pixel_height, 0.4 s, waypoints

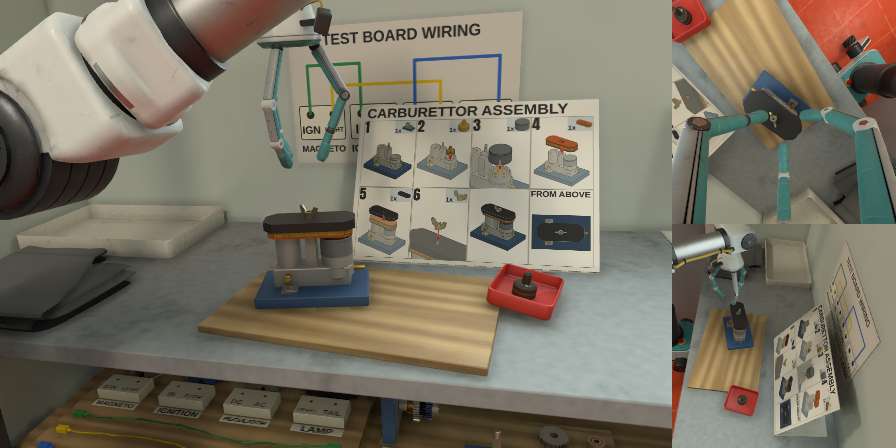R -60 134 742, 0 100 1, -100 0 -9, 49, tips 0 -31 199, 27 15 199, -26 15 199. Base. Camera 370, -2 31 95, 100 6 0

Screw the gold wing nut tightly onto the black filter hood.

R295147247499483500501t500499500i500500500m500500500 B500499500
